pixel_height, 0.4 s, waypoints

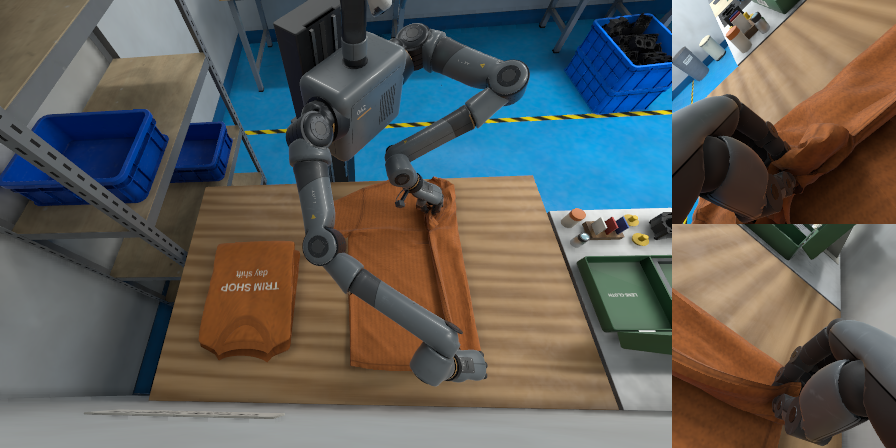R 270 922 66, 10 100 1, 99 -10 -3, 0, tips 17 48 119, 25 59 124, 6 56 124, -13 53 121. L 237 907 534, 3 100 1, -99 3 10, 0, tips 16 -47 120, 25 -62 125, 6 -61 125, -13 -54 121. Base. Camera 957, -7 87 48, 100 8 0

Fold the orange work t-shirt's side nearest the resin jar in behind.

R462361031500498501500t505526484i498476489m500490495r500500500 L425211041500499500500t506473484i498525489m500513494r500500500
